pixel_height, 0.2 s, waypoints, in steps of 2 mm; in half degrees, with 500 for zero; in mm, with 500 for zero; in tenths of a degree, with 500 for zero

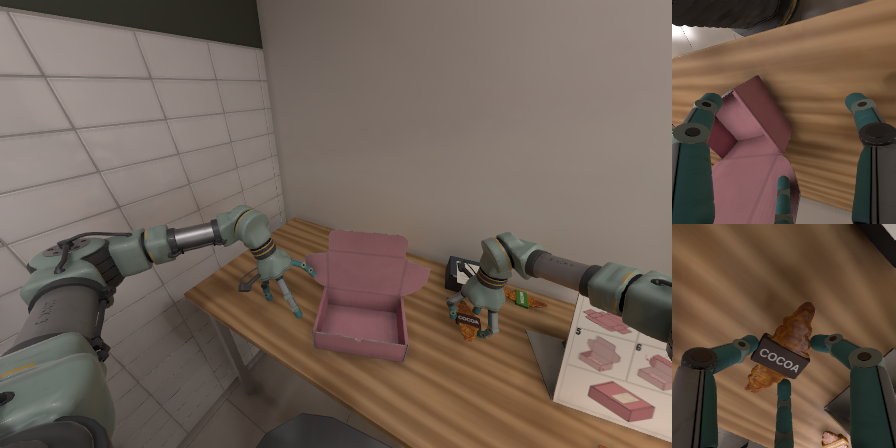R 373 554 391, 0 100 0, 94 0 -33, 66, tips 0 -41 147, 36 21 147, -35 21 147. L -122 498 435, 37 93 -6, -92 37 15, 142, tips 0 82 147, 71 -41 147, -71 -41 146. Base. Camera 1426, 0 53 85, 100 0 0

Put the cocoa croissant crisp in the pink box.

R459308458500522500485t500505499i494496499m504496499 L292292464t500500500i499500500m500500500 B500500500
